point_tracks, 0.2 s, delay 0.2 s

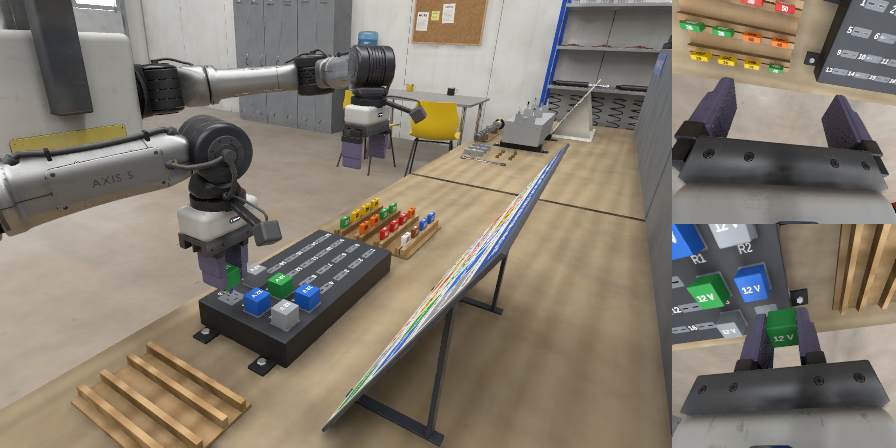R -153 66 571, -3 91 41, -54 33 -78, 27. L 59 -138 843, -3 91 41, -55 32 -77, 94. Base. Camera 409, 3 -91 -41
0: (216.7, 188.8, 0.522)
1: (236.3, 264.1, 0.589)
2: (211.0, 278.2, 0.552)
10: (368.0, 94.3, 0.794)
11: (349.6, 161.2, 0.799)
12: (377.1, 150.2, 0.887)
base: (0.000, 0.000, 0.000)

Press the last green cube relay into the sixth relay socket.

0: (222.4, 200.3, 0.565)
1: (233.7, 272.7, 0.622)
2: (223.8, 278.5, 0.607)
10: (368.0, 94.5, 0.794)
11: (349.7, 161.3, 0.799)
12: (377.1, 150.2, 0.887)
